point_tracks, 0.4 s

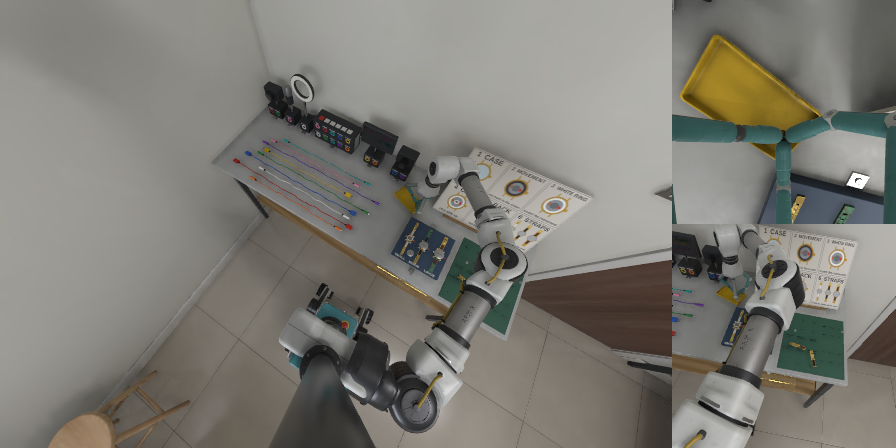R 368 -87 1040, 0 36 93, 71 66 -26, 5, tips 0 -9 166, 8 4 167, -8 4 167. Base. Camera 952, 0 -36 -93
0: (423.7, 191.5, 0.929)
1: (412.1, 202.5, 1.044)
2: (416.4, 205.9, 1.037)
3: (0.000, -0.009, 0.166)
4: (0.008, 0.004, 0.167)
5: (-0.008, 0.004, 0.167)
base: (0.000, 0.000, 0.000)

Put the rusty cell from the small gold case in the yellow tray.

0: (423.4, 191.5, 0.935)
1: (412.5, 202.6, 1.050)
2: (415.8, 205.5, 1.044)
3: (0.000, -0.004, 0.163)
4: (0.001, 0.000, 0.162)
5: (-0.002, 0.000, 0.164)
